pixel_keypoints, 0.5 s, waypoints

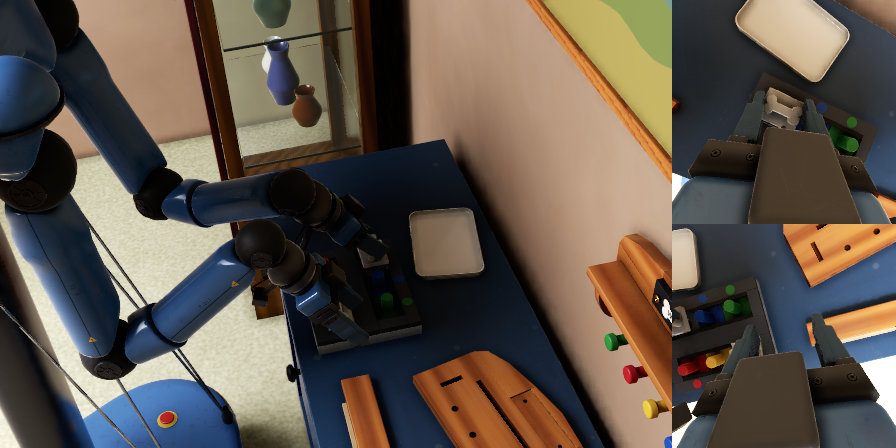R 30 152 1487, 63 55 55, 10 65 -76, 70. L 64 32 1667, 60 38 70, 46 55 -69, 48. Base. Camera 1198, -8 -75 -65

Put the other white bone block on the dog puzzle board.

R469582500 L488499506540544505524517502
